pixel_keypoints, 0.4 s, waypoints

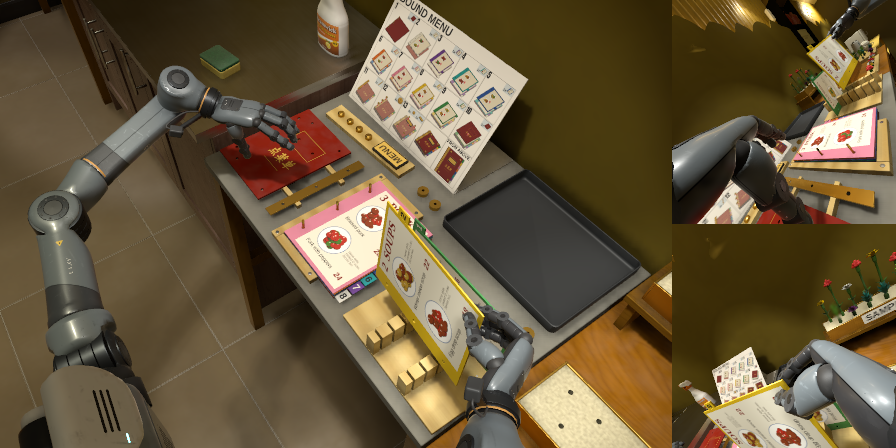R 200 135 842, -36 -51 78, 92 -31 23, 0, tips 16 40 123, 24 53 124, 6 52 124, -13 52 120. L -146 -164 1260, 49 60 63, -85 16 50, 96, tips 17 13 122, 29 -106 123, 6 -107 125, -18 -107 121. Base. Camera 1042, -1 -61 -79

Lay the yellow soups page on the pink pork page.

R640708571599609549611608551t506537479i498480489m500488493r500497499 L398324501411394500453375500t500500500 B500500500
